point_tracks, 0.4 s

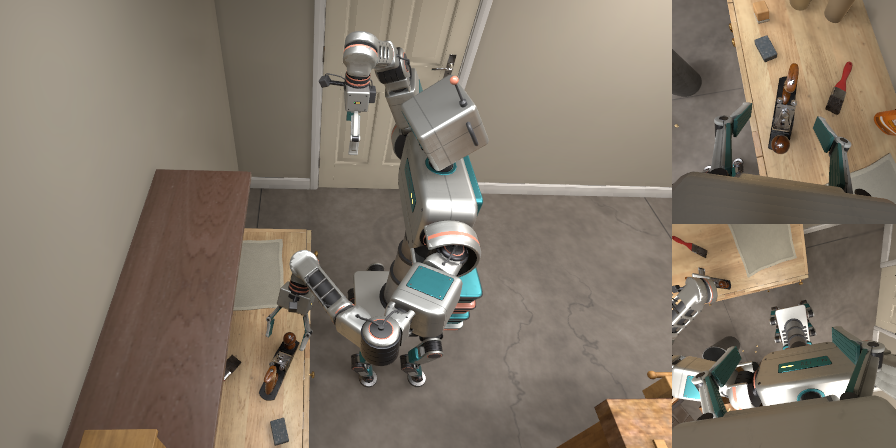R 45 -253 1299, -6 65 76, -3 -76 65, 144. L -157 361 1409, -25 91 32, -93 -32 19, 104. Camera 1474, 6 -65 -76
0: (354.4, 100.2, 1.208)
1: (352.0, 154.4, 1.247)
2: (349.2, 118.3, 1.352)
10: (293.3, 305.3, 1.370)
11: (267.2, 330.7, 1.421)
12: (303.1, 345.3, 1.397)

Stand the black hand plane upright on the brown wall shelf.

0: (354.6, 100.3, 1.208)
1: (352.2, 154.5, 1.246)
2: (349.4, 118.3, 1.352)
10: (292.7, 305.2, 1.369)
11: (267.0, 331.5, 1.418)
12: (303.4, 344.9, 1.396)
